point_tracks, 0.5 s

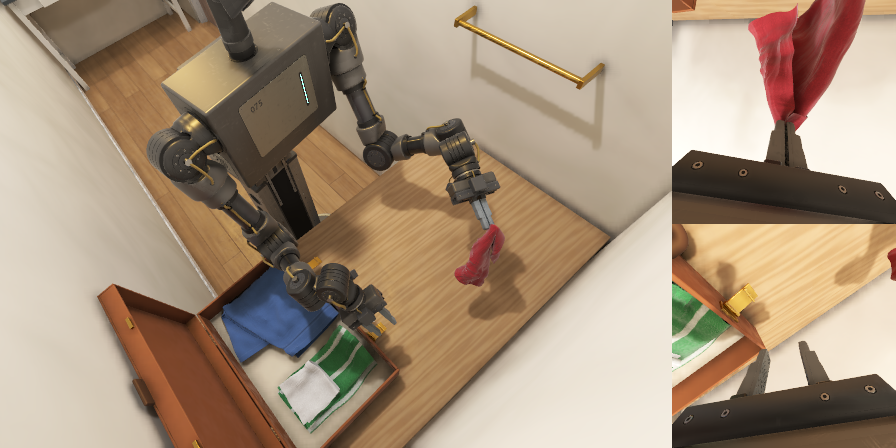R 127 265 949, 64 61 48, 75 -64 -18, 41. L 374 0 894, 29 93 -23, 96 -29 3, 2. Base. Camera 1927, -14 -48 -87
0: (355.4, 301.3, 0.892)
1: (374.4, 331.1, 0.955)
2: (392.3, 317.5, 0.944)
10: (468.4, 179.0, 0.921)
11: (490.7, 221.7, 0.894)
12: (482.4, 224.2, 0.894)
base: (0.000, 0.000, 0.000)

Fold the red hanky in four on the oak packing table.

0: (353.9, 302.5, 0.892)
1: (374.0, 332.4, 0.953)
2: (391.1, 317.4, 0.945)
10: (453.6, 193.8, 0.891)
11: (467.4, 240.5, 0.855)
12: (458.0, 241.5, 0.857)
